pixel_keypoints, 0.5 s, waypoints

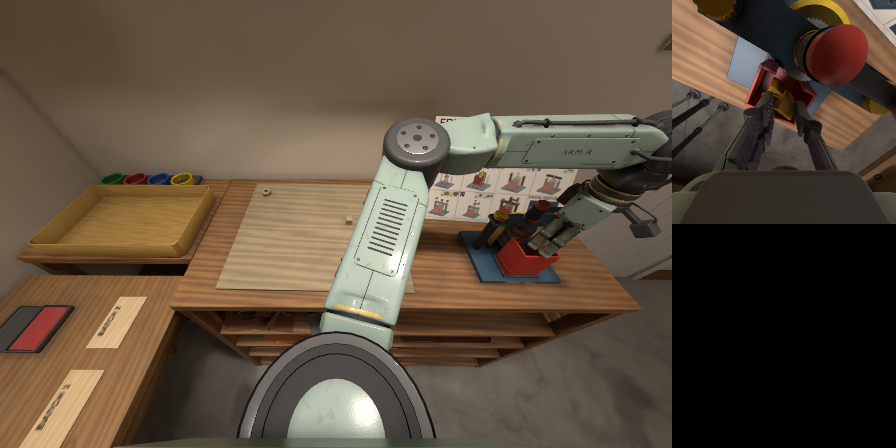R 480 44 508, 0 66 75, 89 -35 30, 26. Base. Head 0 49. Camera 1336, 0 -66 -75

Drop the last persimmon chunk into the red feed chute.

R755470500701535495717520504 B499500500
